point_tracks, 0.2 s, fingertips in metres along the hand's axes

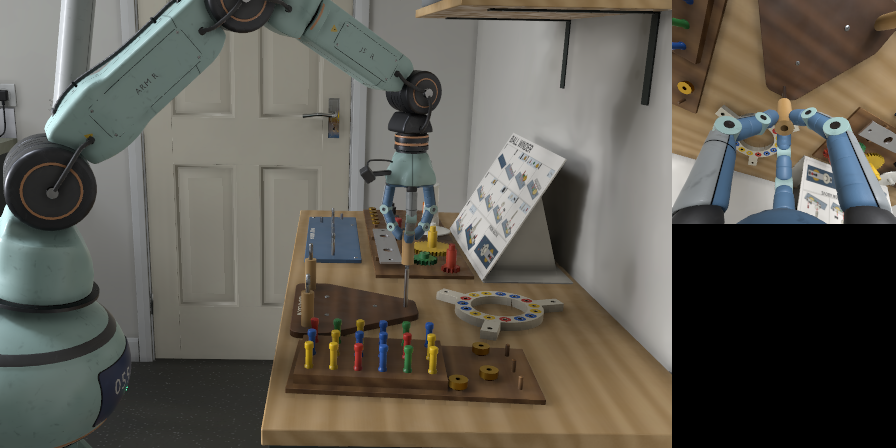R 130 17 1266, -1 97 25, 3 -25 97, 15, tips 0 -15 146, 13 7 146, -14 8 146. Base. Camera 485, 2 -97 -25
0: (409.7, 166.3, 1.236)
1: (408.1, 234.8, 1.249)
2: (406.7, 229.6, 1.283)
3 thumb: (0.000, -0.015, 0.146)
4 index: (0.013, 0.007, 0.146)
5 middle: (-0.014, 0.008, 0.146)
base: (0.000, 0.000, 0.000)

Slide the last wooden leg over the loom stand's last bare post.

0: (409.9, 166.1, 1.235)
1: (407.8, 233.5, 1.256)
2: (406.9, 230.5, 1.276)
3 thumb: (0.000, -0.004, 0.140)
4 index: (-0.003, -0.002, 0.137)
5 middle: (0.000, 0.000, 0.138)
